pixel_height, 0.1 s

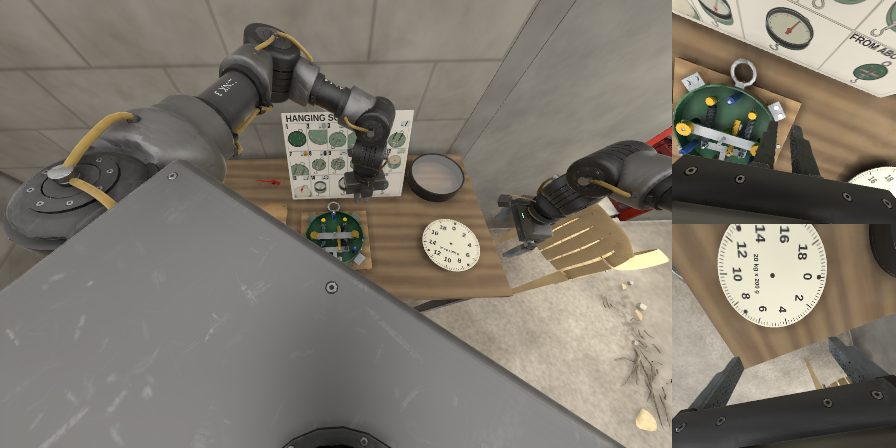R 486 590 265, 0 100 0, 14 0 99, 110. L 81 615 402, 0 100 0, 99 0 17, 18. Base. Head 34 63. Camera 726, 0 89 45, 100 0 0

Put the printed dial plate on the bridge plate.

R503234132500500500470 L362200110500494500540 B500500500 E500500
